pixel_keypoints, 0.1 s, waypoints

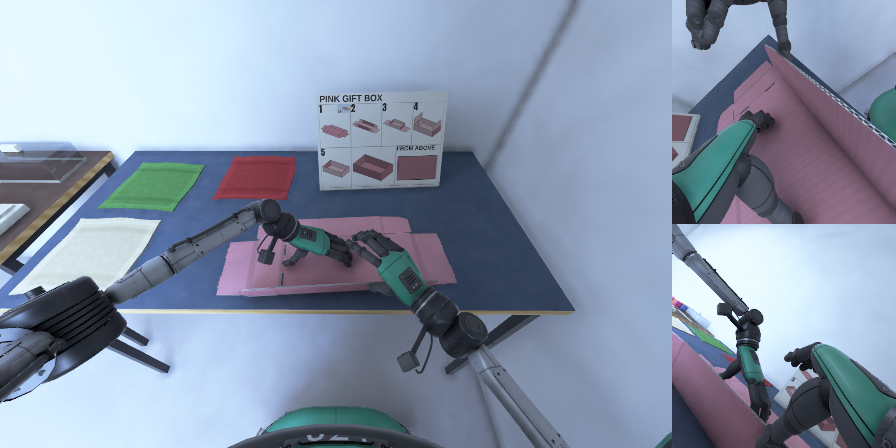R 57 88 549, -52 -7 85, -38 -88 -31, 96, tips 15 -15 122, 21 106 124, 4 106 125, -13 107 122, -28 104 102. L -49 112 678, 1 66 75, -100 1 1, 96, tips 15 36 106, 21 -130 107, 4 -130 108, -13 -131 104, -31 -125 83. Base. Head 0 44. Camera 576, 0 -67 -74

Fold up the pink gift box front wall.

R564555540532569530516509536t500512503 L478522510459564506502563508t502499501i500501500m500503503r500500500l500500500 B500500500 E501499
